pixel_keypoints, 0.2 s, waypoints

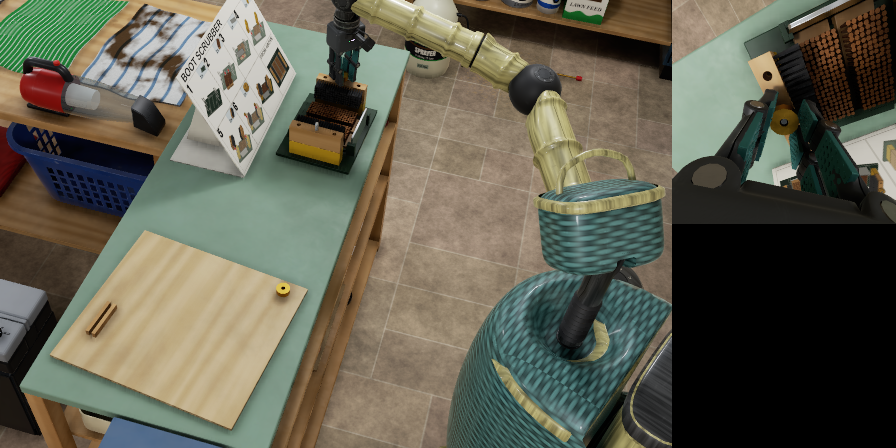R 17 -381 2073, -5 66 75, -85 37 -39, 25. Camera 1417, 5 -66 -75

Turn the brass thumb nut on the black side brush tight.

R509215500509273497502275503
